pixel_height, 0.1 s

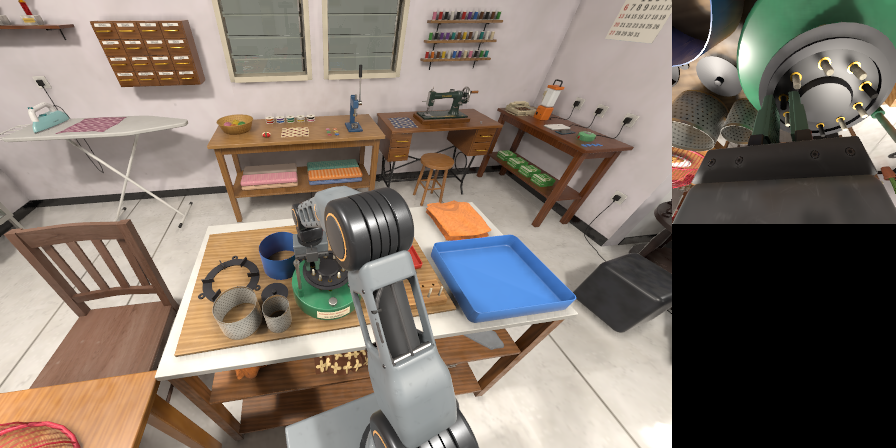R -73 600 527, 0 100 0, 98 0 17, 16. Base. Camera 744, 0 64 76, 100 0 0

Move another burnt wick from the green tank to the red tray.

R311262145500500500484 B500500500
